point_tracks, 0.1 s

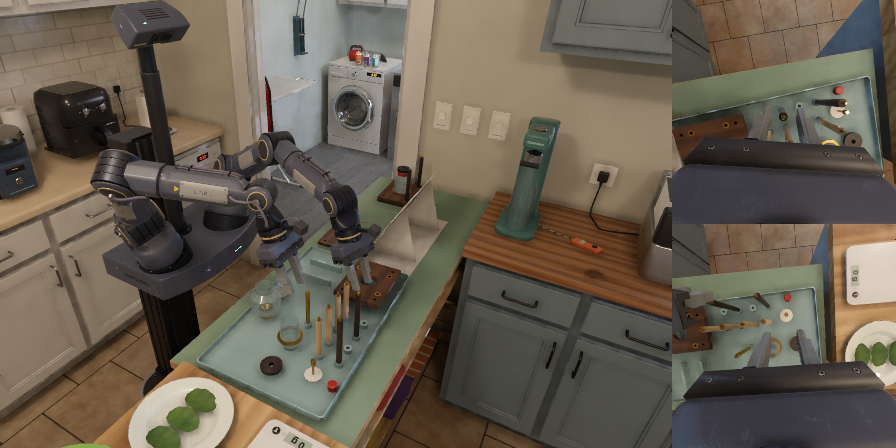R -97 139 1078, 30 90 32, -49 44 -76, 36. L 66 151 1202, 25 93 25, -70 36 -62, 36. Base. Camera 1817, 2 -86 -51
0: (275.8, 237.1, 1.039)
1: (300.0, 276.4, 1.099)
2: (286.7, 289.2, 1.057)
10: (349.2, 238.3, 1.172)
11: (353.3, 285.7, 1.185)
12: (367.5, 276.4, 1.220)
base: (0.000, 0.000, 0.000)

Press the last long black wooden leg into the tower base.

10: (348.7, 241.9, 1.178)
11: (352.8, 289.0, 1.191)
12: (367.0, 279.7, 1.225)
